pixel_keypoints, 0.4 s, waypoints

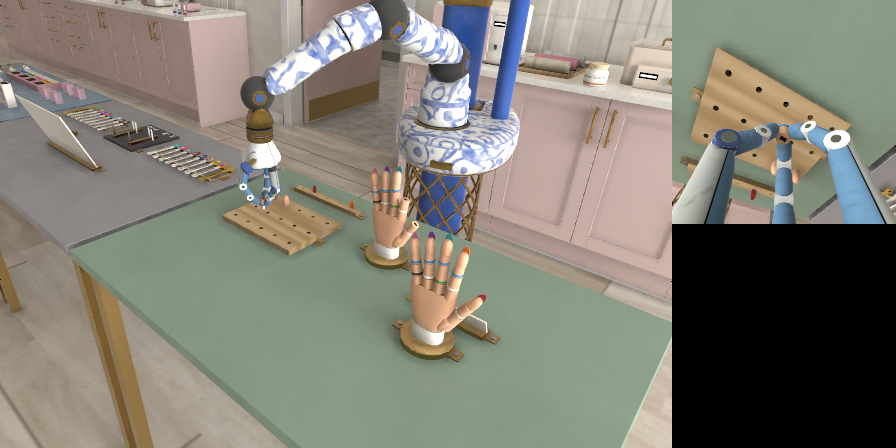R -175 -62 1195, -3 87 49, -74 -35 57, 11, tips 0 -15 146, 11 7 145, -11 6 146. Base. Camera 622, 2 -87 -49

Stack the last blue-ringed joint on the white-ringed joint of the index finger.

R456364445460440452453436447t500515492i485487489m517490489 B500500500
